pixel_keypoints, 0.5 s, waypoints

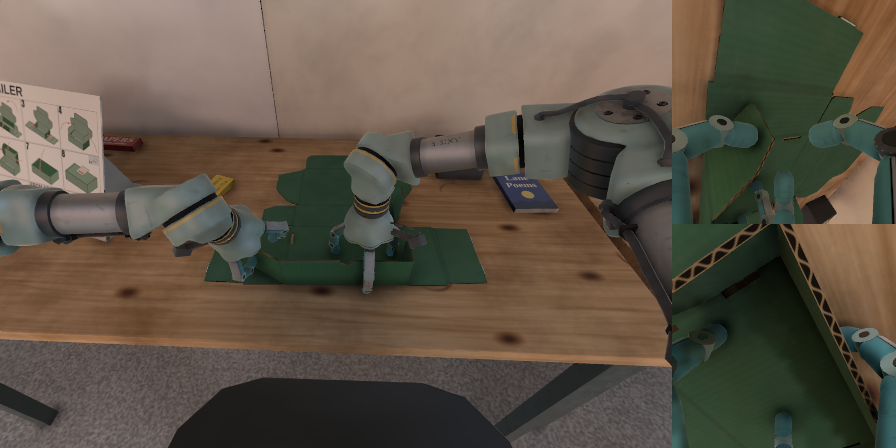R 59 78 646, 0 71 71, -87 34 -35, 110, tips 0 -63 146, 50 29 147, -59 33 145. L -151 39 624, 12 24 96, -74 -62 25, 47, tips 0 32 133, 28 -16 132, -27 -15 132. Base. Head 2 45. Camera 524, 0 -71 -70

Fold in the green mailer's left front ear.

R533503522552551510505583516t500503501i501500500m505498502 L407483543437495529448532515t500500500i500500500m500499501 B500500500 E500500
